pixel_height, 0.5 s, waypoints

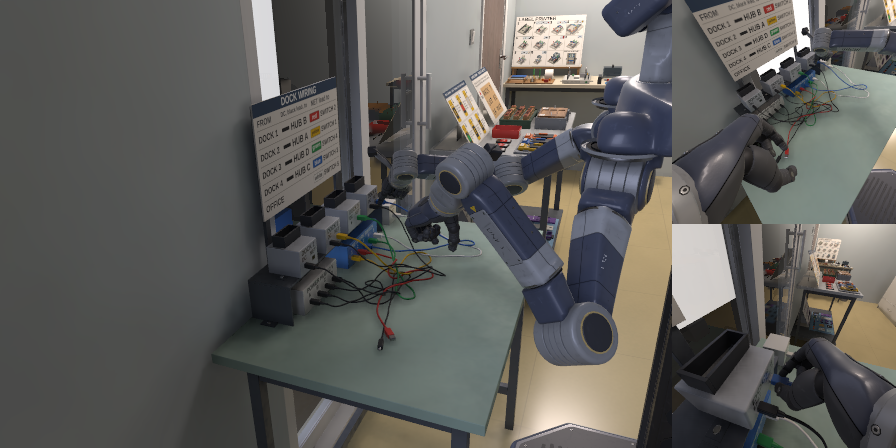R 107 576 1574, -45 84 31, 45 -8 89, 0, tips 14 38 123, 15 61 125, 7 45 62, -10 43 56, -22 42 51. L 180 440 954, 28 93 24, 64 1 -77, 15, tips 15 -26 124, 15 -68 126, 6 -43 74, -10 -40 66, -21 -39 59. Base. Camera 714, -2 38 92, 100 6 0

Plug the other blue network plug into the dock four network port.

R376200136500501501499t506534481i508460476m500500500r500500500l500500500 L441241273500500500499t499500500i500500500m500500500r500500499l500500500 B500500500
